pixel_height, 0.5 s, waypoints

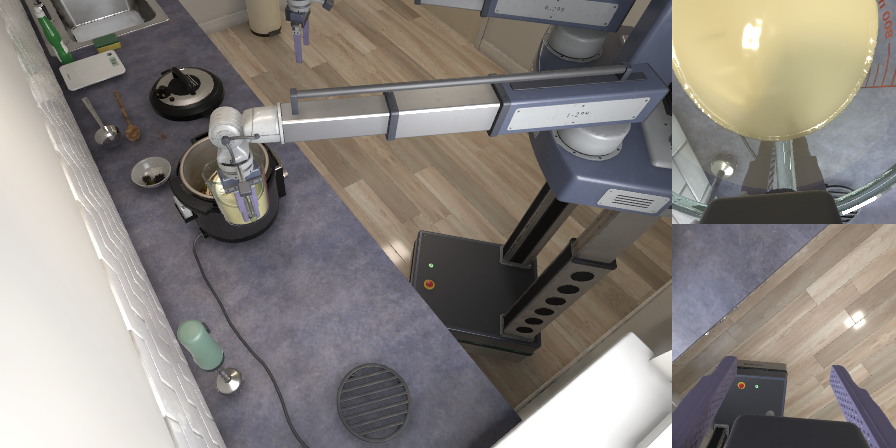R -92 816 1180, 0 100 0, 20 0 98, 80. L -184 814 563, 6 99 -14, 90 1 43, 15. Camera 1118, 1 83 55, 100 -1 0

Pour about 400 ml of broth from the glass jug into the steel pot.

R302049304500500500500 L247213306499503499485
